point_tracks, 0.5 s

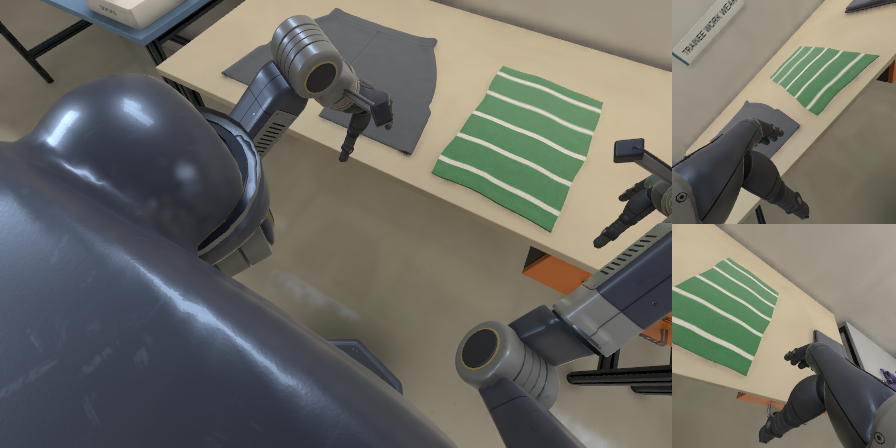R 471 -8 519, 0 47 88, 71 -62 33, 96, tips 15 -12 123, 21 106 124, 4 106 125, -13 107 122, -28 104 102. L 56 -161 582, 0 47 88, -71 62 -33, 96, tips 15 12 123, 21 -106 124, 4 -106 125, -13 -107 122, -28 -104 102. Base. Head 45 62. Camera 1424, 0 -47 -88
0: (687.1, 174.4, 0.413)
1: (600.7, 240.1, 0.499)
2: (628.8, 197.4, 0.538)
3: (0.015, -0.012, 0.123)
4: (0.021, 0.106, 0.124)
5: (0.004, 0.106, 0.125)
6: (-0.013, 0.107, 0.122)
7: (-0.028, 0.104, 0.102)
10: (371.5, 82.1, 0.476)
11: (343.4, 154.7, 0.562)
12: (385.1, 121.9, 0.601)
13: (0.015, 0.012, 0.123)
14: (0.021, -0.106, 0.124)
15: (0.004, -0.106, 0.125)
16: (-0.013, -0.107, 0.122)
17: (-0.028, -0.104, 0.102)
base: (0.000, 0.000, 0.000)
head: (0.786, 1.081)

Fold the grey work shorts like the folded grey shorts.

0: (686.9, 174.2, 0.413)
1: (600.6, 239.9, 0.500)
2: (628.6, 197.2, 0.539)
10: (371.9, 82.1, 0.477)
11: (343.7, 154.6, 0.563)
12: (385.3, 121.8, 0.602)
base: (0.005, 0.152, -0.063)
